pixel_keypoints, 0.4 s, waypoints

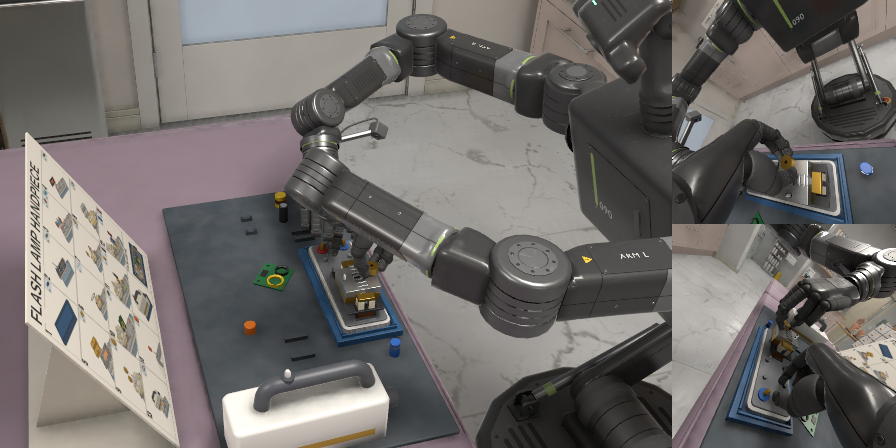R -5 34 1453, -1 93 36, 12 36 -93, 2, tips 15 35 124, 16 60 125, 7 43 74, -10 40 66, -21 39 59. L 52 63 1342, -4 80 60, -69 41 -59, 15, tips 18 -32 124, 24 -62 125, 6 -63 125, -10 -43 56, -22 -42 50. Camera 950, 3 -80 -60

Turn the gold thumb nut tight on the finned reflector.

R497434505495530510498543500t499484502i500500500m500500500r500501499l500500500 L538463500536572496531547504t500503499i499497500m500497500r500501500l500500500
